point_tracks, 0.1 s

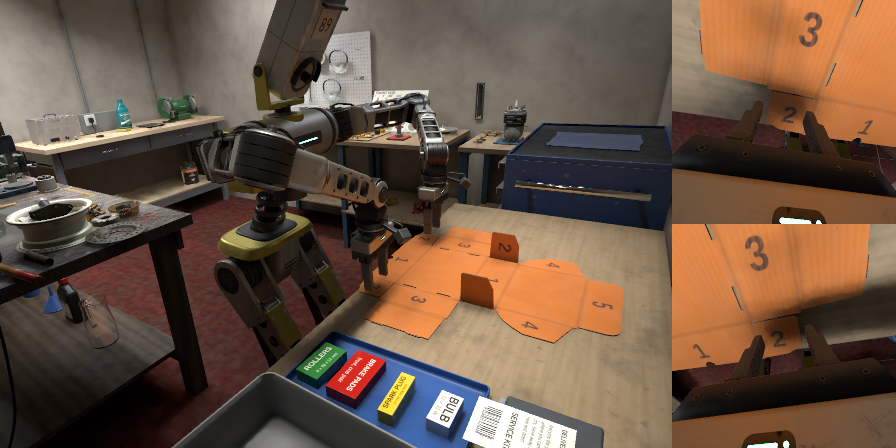R 92 122 941, 11 90 43, -55 41 -73, 57. L 278 7 1194, 2 95 31, -56 27 -79, 57. Base. Camera 508, -6 -93 -37
0: (371.6, 229.5, 0.890)
1: (383.1, 268.1, 0.969)
2: (366.9, 285.2, 0.913)
10: (433.2, 184.8, 1.157)
11: (426.0, 229.1, 1.164)
12: (436.0, 221.9, 1.224)
base: (0.000, 0.000, 0.000)

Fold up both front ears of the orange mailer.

0: (371.7, 230.4, 0.890)
1: (383.1, 268.8, 0.970)
2: (366.9, 285.9, 0.914)
10: (433.2, 185.4, 1.158)
11: (426.0, 229.8, 1.165)
12: (436.0, 222.5, 1.225)
